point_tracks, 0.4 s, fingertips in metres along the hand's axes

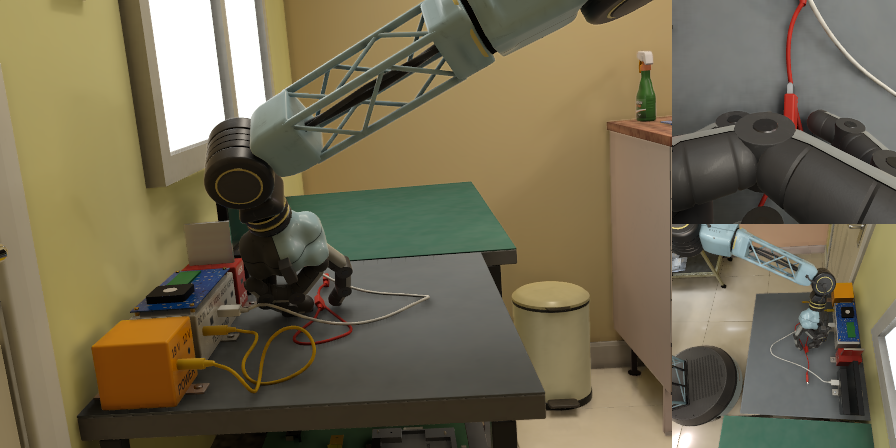R -32 112 1034, 29 66 69, 94 -35 -6, 19, tips 0 -13 165, 30 -54 60, 0 30 179, -30 -55 59. Camera 1126, -10 -98 -20
0: (284.6, 247.3, 0.951)
1: (300.2, 304.7, 1.035)
2: (325.4, 295.5, 1.032)
3 thumb: (0.000, -0.013, 0.165)
4 index: (0.030, -0.054, 0.060)
5 middle: (0.000, 0.030, 0.179)
6 ring: (-0.030, -0.055, 0.059)

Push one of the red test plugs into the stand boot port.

0: (284.8, 247.5, 0.950)
1: (306.5, 302.7, 1.034)
2: (319.4, 297.9, 1.033)
4 index: (0.030, -0.053, 0.060)
5 middle: (0.000, 0.007, 0.171)
6 ring: (-0.030, -0.054, 0.058)
